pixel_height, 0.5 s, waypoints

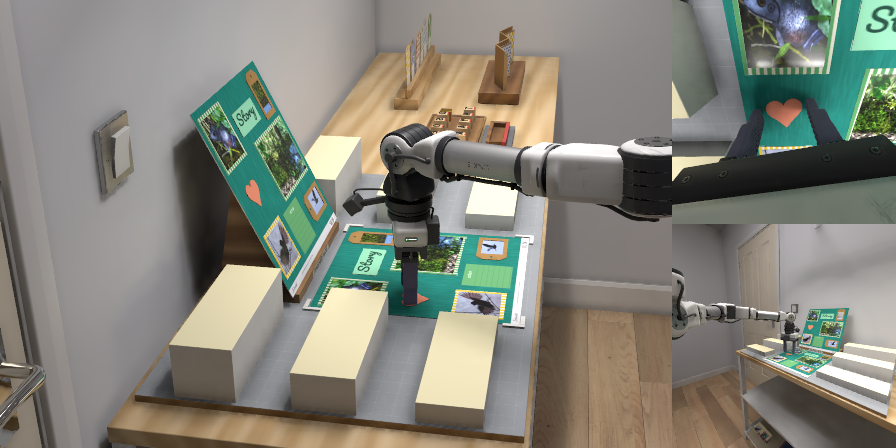R 91 712 1352, 0 100 0, 1 0 100, 53. Base. Camera 746, -1 41 91, 100 3 0

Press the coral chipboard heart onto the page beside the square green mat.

R408288030500510500500
